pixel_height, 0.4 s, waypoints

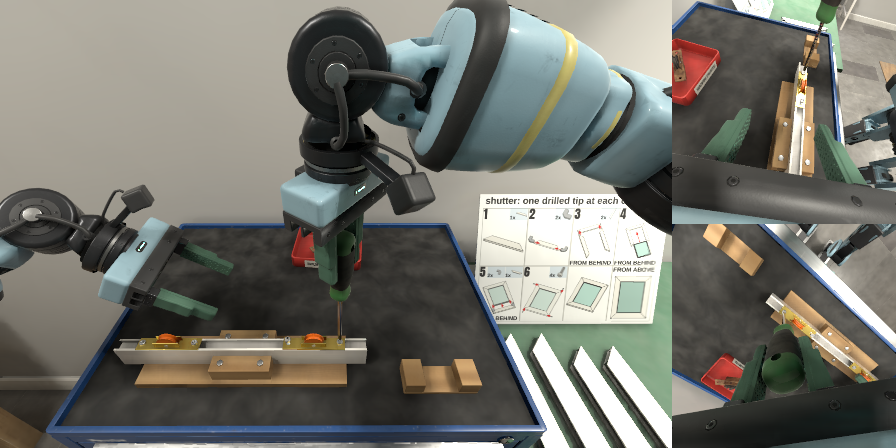R 4 252 252, 1 100 -1, -61 0 -79, 33. L -172 338 285, 82 57 0, -1 2 -100, 70. Base. Head 0 38. Camera 480, 0 61 79, 100 0 0

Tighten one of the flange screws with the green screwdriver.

R339266219500575499469 L215287142 B500500500 E498502
